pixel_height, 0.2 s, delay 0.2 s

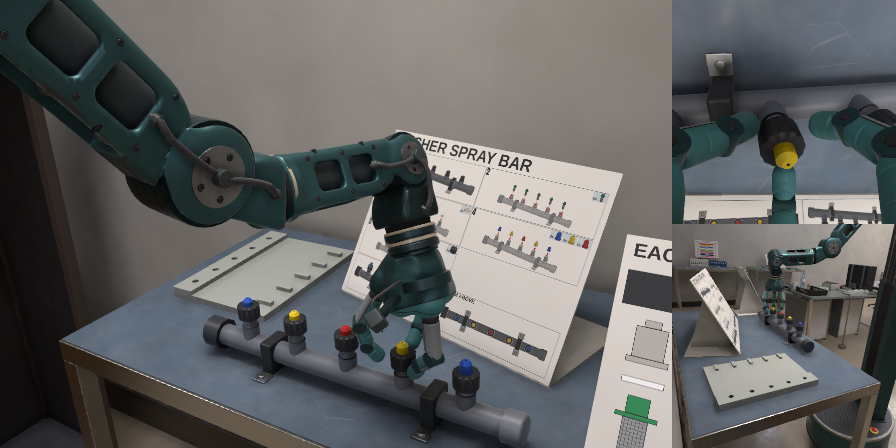R 55 466 728, -12 97 22, -45 -25 86, 41, tips 0 -29 152, 25 14 153, -25 15 153. Base. Camera 556, -2 37 93, 100 6 0

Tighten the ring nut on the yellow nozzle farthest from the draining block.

R401351090499390500501t500500500i500500500m500500500 B500500500
